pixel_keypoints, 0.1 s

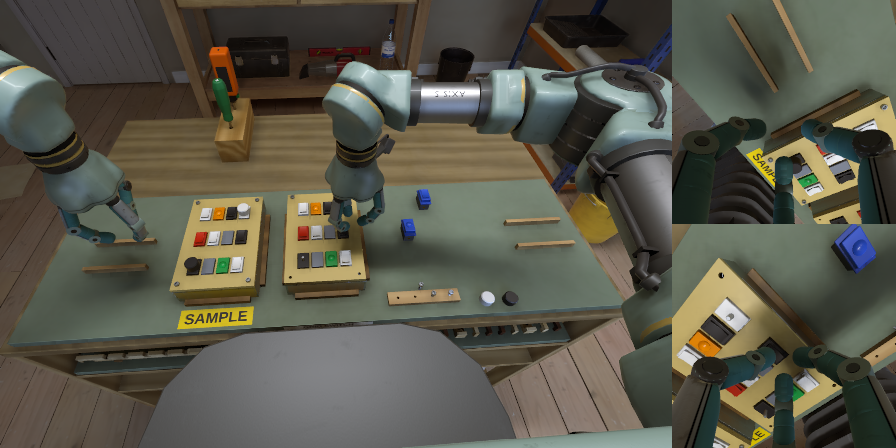R 29 -11 597, 0 61 79, 34 75 -57, 20, tips 0 -18 147, 16 9 147, -16 9 147. L -351 7 536, 0 61 79, -6 -79 61, 37, tips 0 27 146, 23 -14 147, -23 -14 147. Base. Head -4 52. Camera 577, 0 -61 -79

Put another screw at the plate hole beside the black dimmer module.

R558449445544507454553532452i500500500m500500500 L245427500296487497285524503t500500500i499500500m500500500 B500500500
